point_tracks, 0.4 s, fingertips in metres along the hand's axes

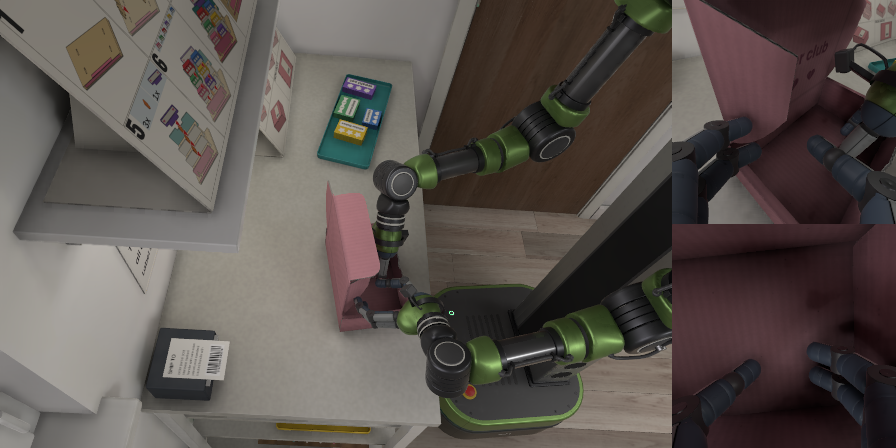R 84 89 1153, -21 54 82, -14 -84 52, 40, tips 0 -29 145, 12 28 146, -12 29 146. L 76 142 1000, -70 -25 67, 65 -61 46, 42, tips 0 29 146, 12 -35 147, -12 -26 146. Base. Camera 1823, 7 -55 -83
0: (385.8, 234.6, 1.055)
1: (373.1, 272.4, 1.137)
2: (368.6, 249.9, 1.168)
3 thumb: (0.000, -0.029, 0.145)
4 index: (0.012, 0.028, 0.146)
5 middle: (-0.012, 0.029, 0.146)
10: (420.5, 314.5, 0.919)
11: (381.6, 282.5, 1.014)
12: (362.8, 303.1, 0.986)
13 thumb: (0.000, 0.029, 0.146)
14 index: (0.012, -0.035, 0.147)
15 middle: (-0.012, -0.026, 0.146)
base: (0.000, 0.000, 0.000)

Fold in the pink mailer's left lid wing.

0: (385.5, 237.2, 1.068)
1: (373.6, 277.3, 1.147)
2: (367.9, 249.8, 1.185)
3 thumb: (0.000, -0.038, 0.147)
4 index: (0.012, 0.027, 0.146)
5 middle: (-0.012, 0.040, 0.150)
10: (401.9, 298.4, 0.937)
11: (365.1, 268.9, 1.030)
12: (347.4, 287.1, 1.004)
14 index: (0.012, -0.024, 0.145)
15 middle: (-0.012, -0.027, 0.146)
